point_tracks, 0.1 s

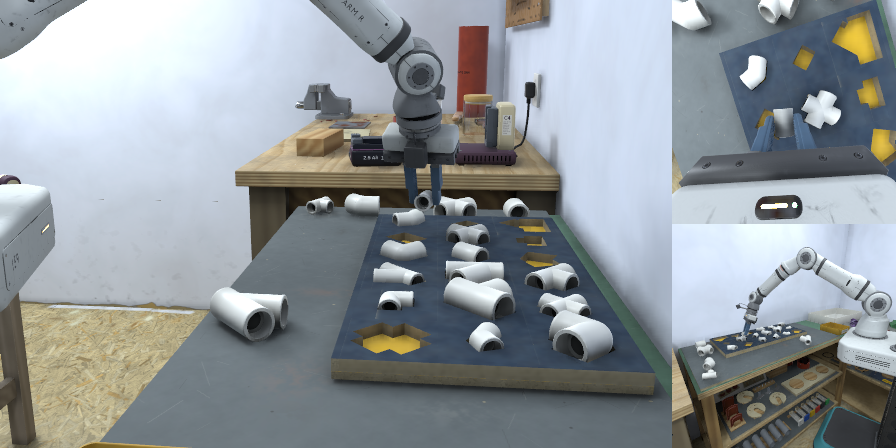R 145 -46 1181, 13 82 56, 94 8 -34, 27. Base. Camera 349, -1 -97 -24
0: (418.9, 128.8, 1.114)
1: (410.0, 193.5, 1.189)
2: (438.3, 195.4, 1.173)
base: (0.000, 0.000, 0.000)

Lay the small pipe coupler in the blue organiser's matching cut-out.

0: (429.2, 126.1, 1.161)
1: (437.0, 189.4, 1.228)
2: (447.3, 190.7, 1.215)
